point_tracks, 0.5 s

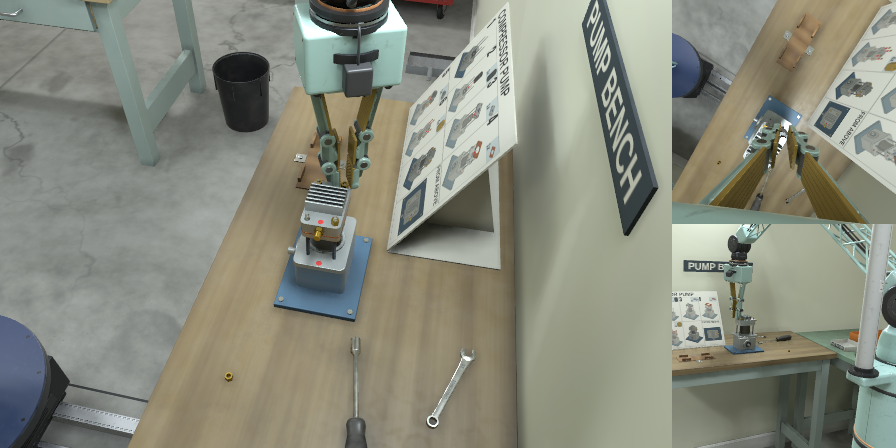R 11 -76 800, -1 68 74, 98 -15 16, 14. Base. Camera 725, 2 -68 -74
0: (344.9, 101.8, 0.711)
1: (331.0, 172.3, 0.797)
2: (354.0, 169.2, 0.802)
base: (0.000, 0.000, 0.000)

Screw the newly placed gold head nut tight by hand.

0: (351.0, 102.9, 0.712)
1: (339.3, 169.0, 0.804)
2: (356.1, 174.6, 0.796)
